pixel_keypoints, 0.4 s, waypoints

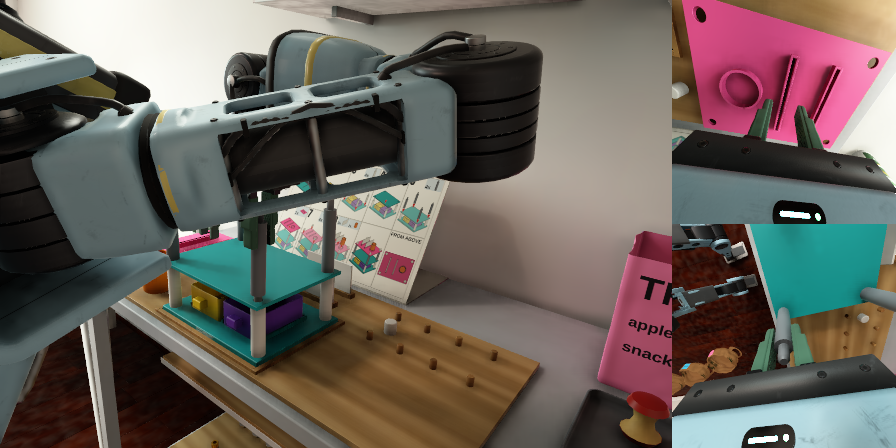R -108 19 634, -6 96 29, 64 -19 75, 21. L -302 17 1072, -5 95 29, -77 -22 60, 32. Base. Camera 417, 5 -96 -29

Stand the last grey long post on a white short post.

R424403505415532510432525499 L371436500 B500500500
